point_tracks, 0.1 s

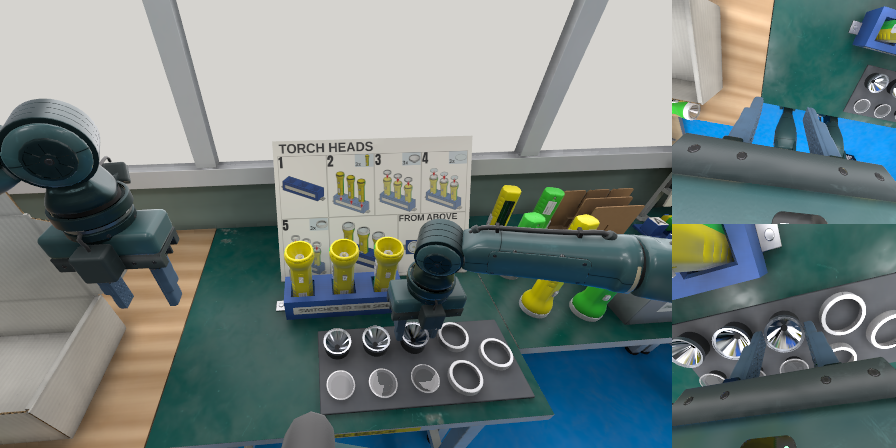R 142 191 561, 0 77 64, 100 -5 6, 50. L -240 91 402, 0 77 64, 100 -4 5, 52. Base. Head -4 40. Camera 549, 0 -77 -64
0: (426.8, 287.4, 0.484)
1: (395.2, 331.5, 0.559)
2: (433.4, 328.7, 0.563)
10: (102.7, 222.3, 0.325)
11: (176.2, 293.0, 0.403)
12: (118.6, 295.9, 0.400)
base: (0.000, 0.000, 0.000)
head: (-0.070, 0.699)

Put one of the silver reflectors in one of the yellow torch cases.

0: (430.5, 274.1, 0.466)
1: (397.9, 321.5, 0.541)
2: (436.2, 318.7, 0.545)
10: (102.5, 222.4, 0.325)
11: (176.1, 293.0, 0.403)
12: (118.5, 296.0, 0.400)
head: (-0.068, 0.699)
